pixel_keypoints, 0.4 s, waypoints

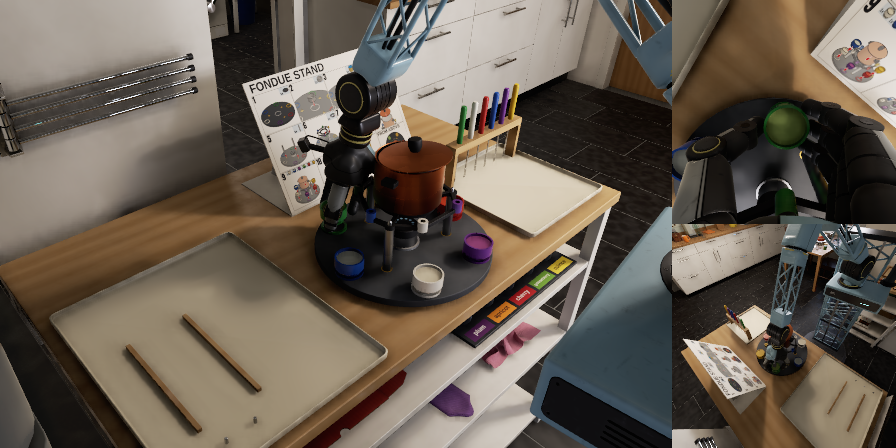R 0 -27 1199, -19 74 65, 24 -61 76, 51, tips 0 -36 176, 30 31 178, 0 38 179, -30 32 178. Camera 727, 0 -82 -57

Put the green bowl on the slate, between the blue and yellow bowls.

R513422505496503510502478500t500508498i500498499m500491499r500497499
